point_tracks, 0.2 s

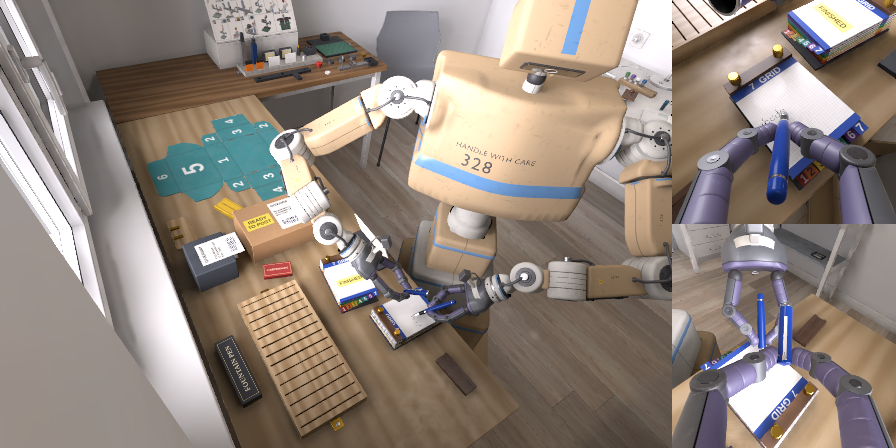R 162 155 922, 77 62 17, -32 59 -74, 6, tips 0 -11 145, 0 11 146. L 241 210 980, -76 39 51, 11 -70 71, 5, tips 0 10 145, 0 -11 146. Base. Camera 914, 7 -69 -72
0: (365.5, 258.4, 0.902)
1: (405.4, 285.4, 0.932)
2: (403.3, 293.5, 0.913)
3: (0.000, -0.011, 0.145)
4: (0.000, 0.011, 0.146)
10: (478.1, 293.3, 0.919)
11: (431.8, 303.7, 0.989)
12: (432.4, 312.3, 0.971)
13: (0.000, 0.010, 0.145)
14: (0.000, -0.011, 0.146)
base: (0.000, 0.000, 0.000)

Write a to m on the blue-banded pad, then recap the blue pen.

0: (365.6, 258.3, 0.902)
1: (405.2, 286.4, 0.930)
2: (403.6, 292.5, 0.915)
3: (0.000, 0.015, 0.130)
4: (0.000, -0.027, 0.120)
10: (474.2, 291.6, 0.916)
11: (428.2, 302.9, 0.985)
12: (428.6, 309.8, 0.971)
13: (0.000, -0.017, 0.129)
14: (0.000, 0.029, 0.118)
